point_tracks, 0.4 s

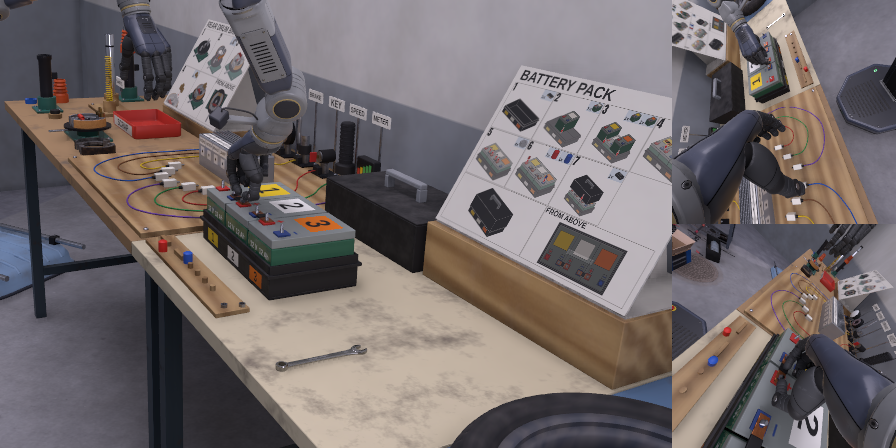R -163 -43 1407, -5 94 33, -52 -31 80, 8, tips 18 31 106, 18 63 108, 7 43 74, -10 40 66, -22 39 59. L -409 -288 1642, -24 84 48, -68 -50 54, 85, tips 15 3 124, 21 -97 125, 4 -97 125, -12 -98 122, -27 -94 107. Base. Camera 534, 6 -94 -32
0: (243.8, 131.6, 1.367)
1: (246.0, 200.6, 1.396)
2: (239.3, 196.1, 1.418)
3: (0.018, 0.031, 0.106)
4: (0.018, 0.063, 0.108)
5: (0.007, 0.043, 0.074)
6: (-0.010, 0.040, 0.066)
7: (-0.022, 0.039, 0.059)
10: (143.5, 27.0, 1.584)
11: (122.7, 72.9, 1.670)
12: (150.3, 93.5, 1.614)
13: (0.015, 0.003, 0.124)
14: (0.021, -0.097, 0.125)
15: (0.004, -0.097, 0.125)
16: (-0.012, -0.098, 0.122)
17: (-0.027, -0.094, 0.107)
base: (0.000, 0.000, 0.000)

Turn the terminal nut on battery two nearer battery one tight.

0: (244.1, 132.7, 1.369)
1: (250.4, 200.3, 1.405)
2: (235.2, 198.6, 1.409)
5: (0.007, 0.044, 0.074)
7: (-0.021, 0.039, 0.058)
10: (143.5, 26.9, 1.584)
11: (122.7, 72.8, 1.670)
12: (150.5, 93.5, 1.613)
17: (-0.028, -0.097, 0.106)
